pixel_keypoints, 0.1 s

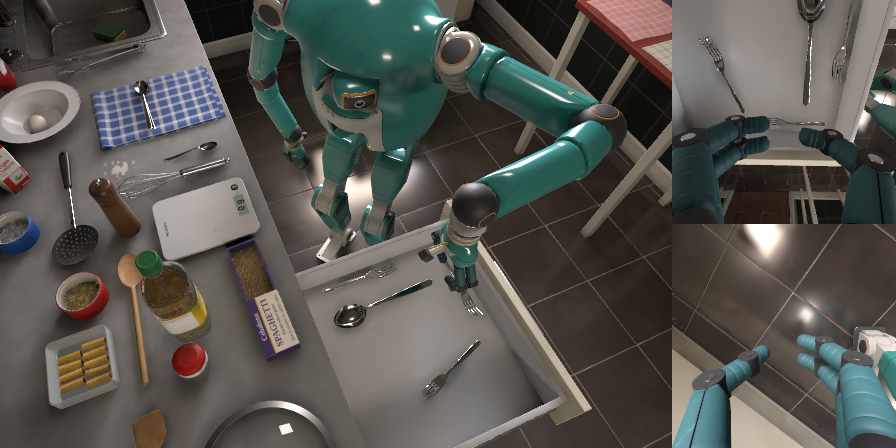R -165 -255 1951, -2 34 94, 87 46 -15, 30, tips 0 -24 146, 12 22 147, -12 22 147. L 228 94 963, 1 53 85, -36 -79 50, 28, tips 0 23 130, 12 -22 131, -12 -22 131. Base. Camera 1832, 0 -54 -84

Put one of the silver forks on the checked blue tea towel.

R458386500453402500466412499t500500500i500500500m500500500 L635569495613593496629625494t500500500i500499500m500499500 B500500500
